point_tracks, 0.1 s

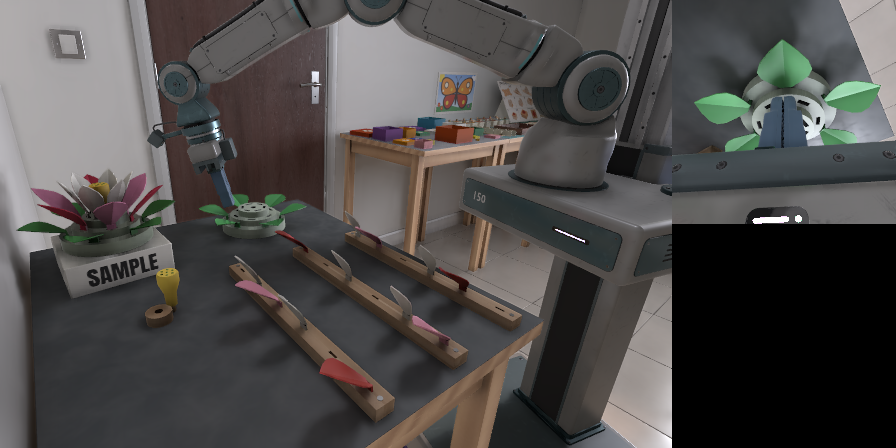R -215 -48 758, 22 89 39, -10 -37 92, 0. Base. Camera 1080, 2 -93 -37
0: (204.9, 139.5, 0.711)
1: (225.6, 200.5, 0.749)
2: (227.2, 197.3, 0.767)
base: (0.000, 0.000, 0.000)

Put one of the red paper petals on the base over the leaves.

0: (209.3, 123.6, 0.683)
1: (229.4, 190.5, 0.706)
2: (231.8, 182.6, 0.754)
